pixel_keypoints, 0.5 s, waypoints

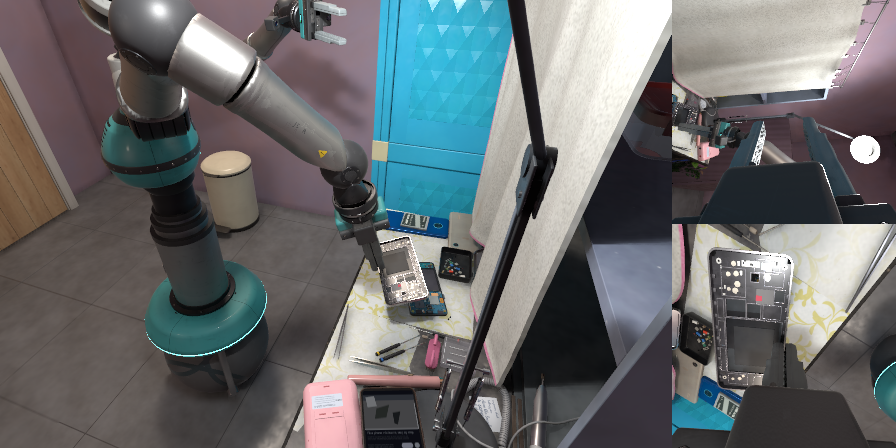R 75 71 691, 28 69 67, -96 26 13, 1. L 8 -391 750, 53 51 -68, -1 -80 -60, 40. Camera 1246, -1 -80 -60

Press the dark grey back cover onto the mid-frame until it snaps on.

R523518536528593521519593518 L474192500503179500503230500
